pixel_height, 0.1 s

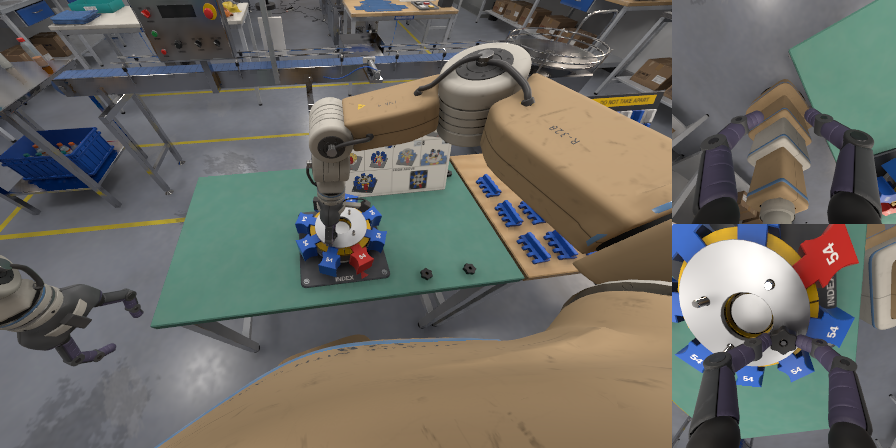R -10 508 330, -1 100 0, -14 0 -99, 24, tips 0 -21 145, 0 20 145. L -410 469 84, 0 100 0, 29 0 96, 47, tips 0 32 146, 0 -32 146. Base. Head -17 54. Camera 621, 0 82 58, 100 0 0

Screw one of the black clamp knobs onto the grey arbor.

R331232114500554499485t500532484i500456472 L121329152500500500501t500500500 E501500
